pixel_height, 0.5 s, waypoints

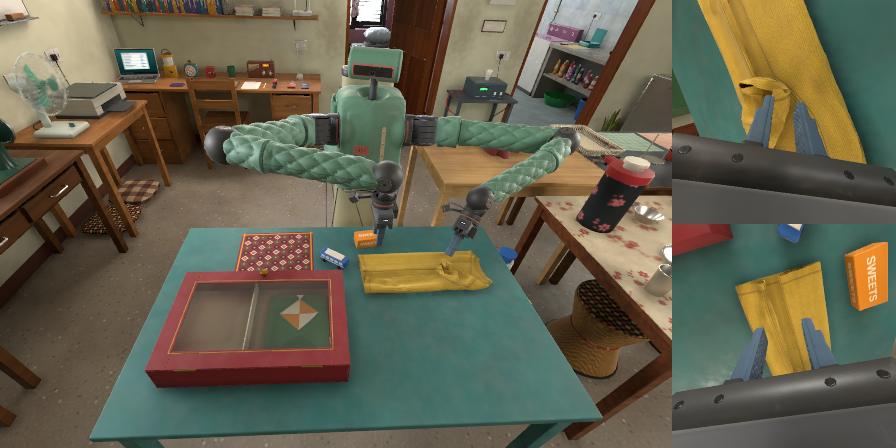R 149 641 737, 0 100 0, -5 0 100, 40. L 419 761 793, -44 76 -48, 51 65 57, 23. Base. Camera 813, 2 63 78, 100 -3 0

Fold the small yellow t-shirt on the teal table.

R377235172 L445259029500500500500 B500500500
